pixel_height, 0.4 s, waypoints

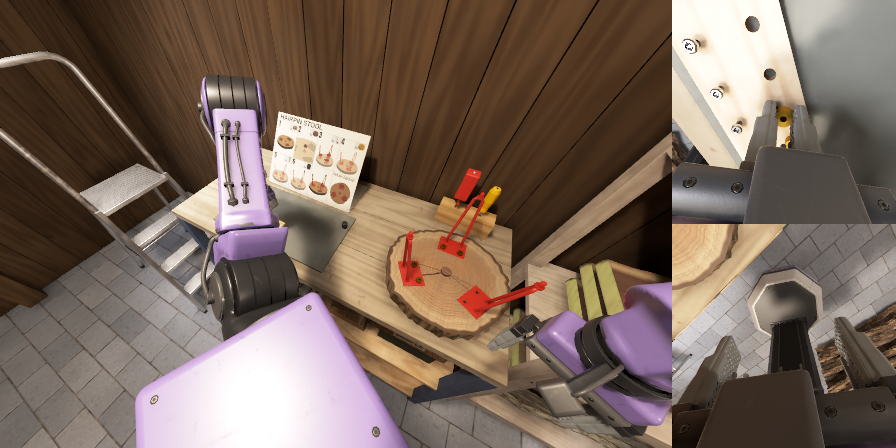R 283 388 47, 0 100 0, 53 0 -85, 94. L -261 627 576, 0 100 0, 82 0 57, 17. Base. Head 58 49. Camera 664, 0 75 66, 100 0 0

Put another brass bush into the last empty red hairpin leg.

R531375277 L286208092498545498484 B500500500
